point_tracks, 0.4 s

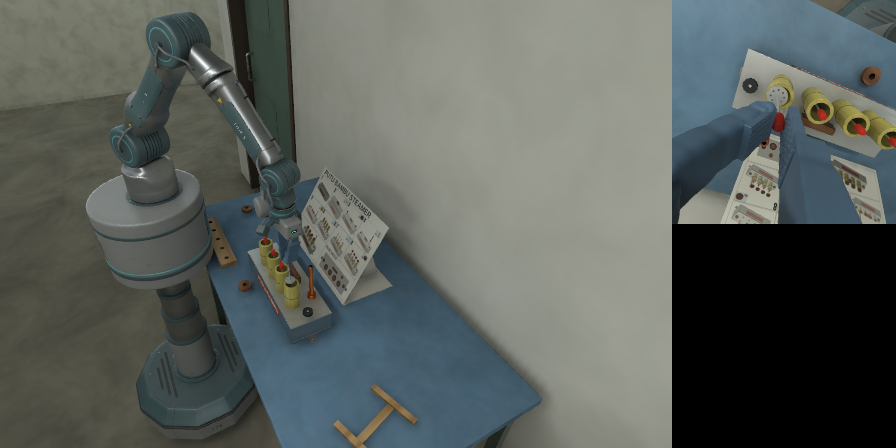R -135 88 1133, -1 80 60, -55 -50 67, 10. Base. Camera 1009, 1 -80 -60
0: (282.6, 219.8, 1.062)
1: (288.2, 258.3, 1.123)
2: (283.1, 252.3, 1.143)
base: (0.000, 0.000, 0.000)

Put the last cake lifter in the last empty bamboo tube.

0: (284.2, 221.9, 1.064)
1: (288.2, 258.8, 1.131)
2: (284.7, 254.6, 1.144)
